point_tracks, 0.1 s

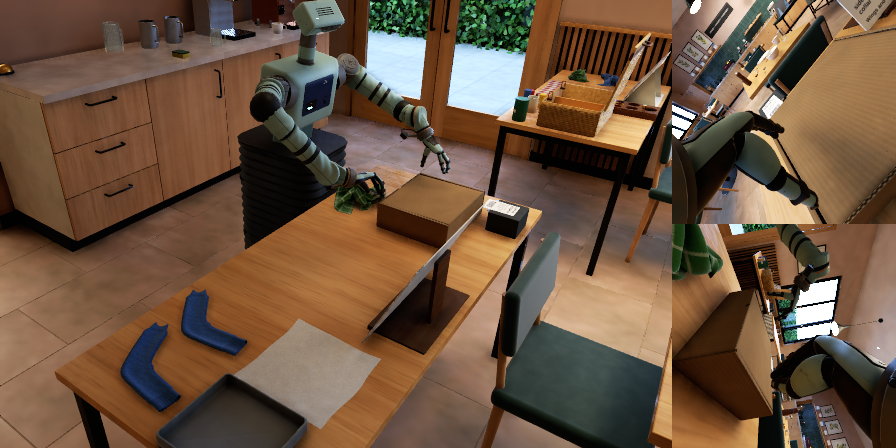R 147 -99 1809, 64 73 22, 65 -68 34, 0, tips 12 35 104, 18 42 105, 3 42 105. L 365 -210 2018, 2 89 46, -75 -29 59, 81, tips 12 11 103, 17 -88 105, 3 -89 105. Base. Camera 968, 2 -87 -50
0: (356.1, 166.5, 1.782)
1: (376.9, 195.4, 1.806)
2: (380.7, 191.5, 1.812)
3: (0.012, 0.035, 0.104)
4: (0.018, 0.042, 0.105)
5: (0.003, 0.042, 0.105)
10: (434.6, 136.1, 1.962)
11: (421.2, 164.0, 2.048)
12: (444.3, 170.1, 1.988)
13: (0.012, 0.011, 0.103)
14: (0.017, -0.088, 0.105)
15: (0.003, -0.089, 0.105)
base: (0.000, 0.000, 0.000)

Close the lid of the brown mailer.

0: (359.6, 163.4, 1.778)
1: (377.3, 194.4, 1.805)
2: (381.7, 190.9, 1.810)
3: (0.012, 0.038, 0.103)
4: (0.017, 0.040, 0.104)
10: (435.7, 136.2, 1.954)
11: (423.7, 165.1, 2.037)
12: (446.5, 170.2, 1.973)
14: (0.017, -0.088, 0.104)
15: (0.003, -0.090, 0.105)
